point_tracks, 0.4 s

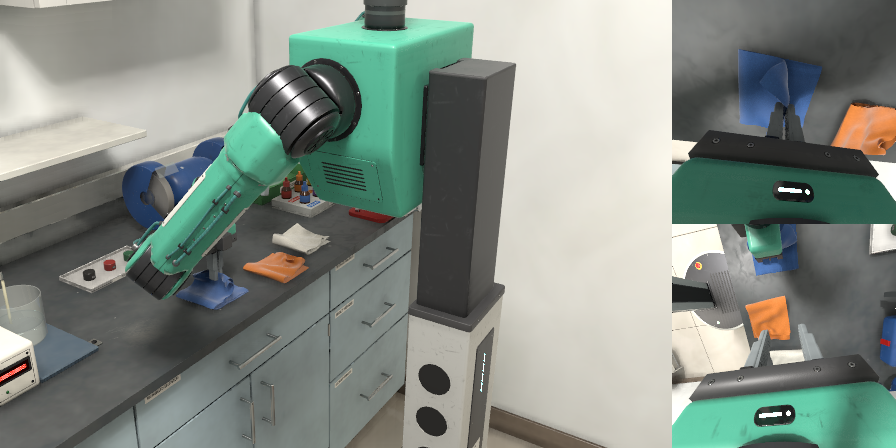R -199 -88 1780, -13 97 19, -85 -21 48, 42. L -288 120 1703, -1 92 39, 56 -32 76, 5. Base. Camera 832, 1 -92 -39
0: (261.0, 140.3, 1.757)
1: (265.5, 190.2, 1.765)
2: (245.9, 185.6, 1.795)
10: (211.8, 227.0, 1.656)
11: (218.5, 271.0, 1.712)
12: (211.3, 274.9, 1.693)
base: (0.000, 0.000, 0.000)

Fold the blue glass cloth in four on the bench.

0: (260.9, 140.3, 1.757)
1: (265.5, 190.2, 1.765)
2: (245.8, 185.7, 1.795)
10: (215.5, 233.4, 1.671)
11: (221.3, 277.1, 1.726)
12: (215.6, 280.3, 1.711)
